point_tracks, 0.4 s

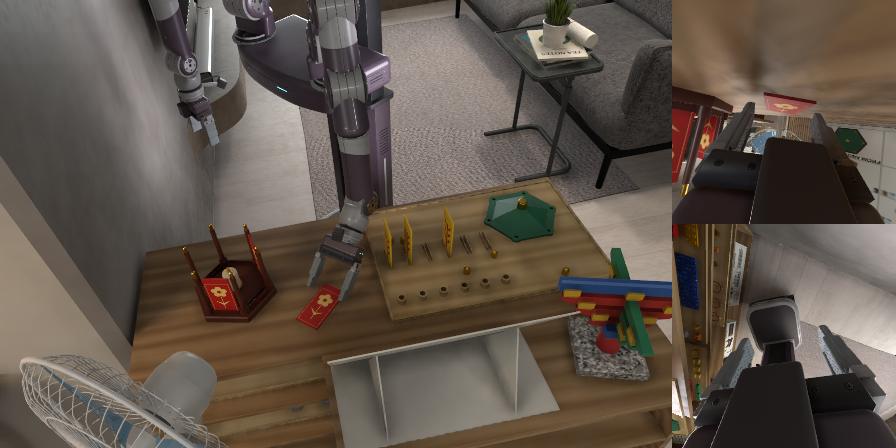R -381 -264 1507, 9 71 70, -63 -50 59, 94. L -20 155 1235, -36 93 0, 83 32 -45, 80. Base. Camera 996, -10 -71 -70
0: (192.0, 96.0, 1.423)
1: (213.6, 140.3, 1.474)
2: (194.6, 124.7, 1.541)
10: (344.6, 240.8, 1.236)
11: (344.2, 295.9, 1.213)
12: (309.5, 280.2, 1.258)
base: (0.000, 0.000, 0.000)

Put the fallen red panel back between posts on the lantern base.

0: (192.0, 96.1, 1.423)
1: (213.6, 140.3, 1.474)
2: (194.6, 124.8, 1.541)
10: (344.2, 239.8, 1.244)
11: (343.2, 294.5, 1.222)
12: (308.9, 278.4, 1.266)
